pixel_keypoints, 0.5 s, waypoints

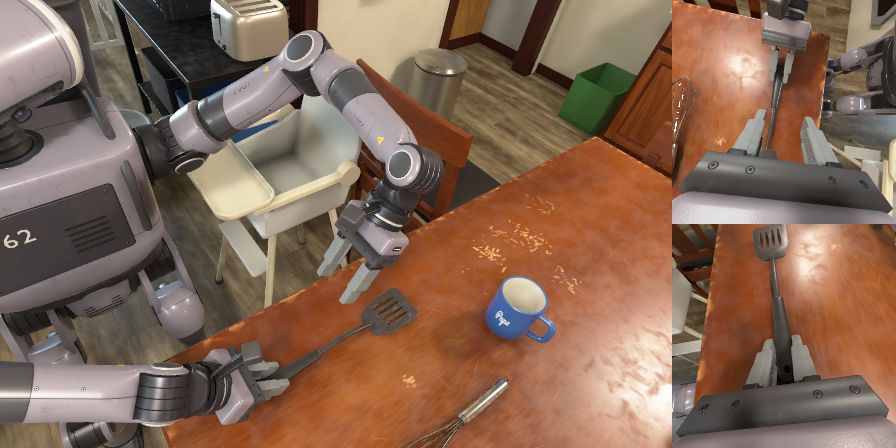R -101 252 693, 54 21 82, 57 62 -54, 24. L 4 89 652, -49 78 39, -57 -62 54, 50. Camera 703, 7 -68 -73

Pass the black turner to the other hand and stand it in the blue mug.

R351695372416681383422697399 L542493500
